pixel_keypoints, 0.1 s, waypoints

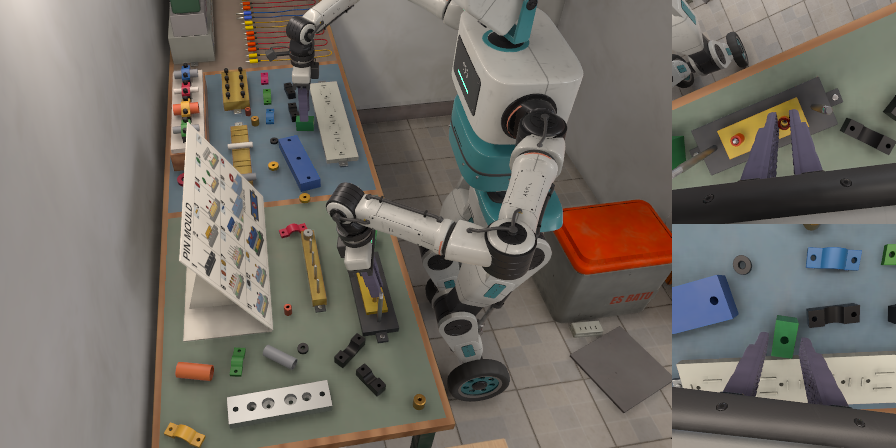R -92 -327 1753, 0 69 73, 3 -72 69, 40. L 86 137 1295, 26 68 69, -9 72 -68, 15. Base. Camera 1110, 0 -69 -73

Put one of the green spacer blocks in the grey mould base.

R466287508 L526546508538605512539594504
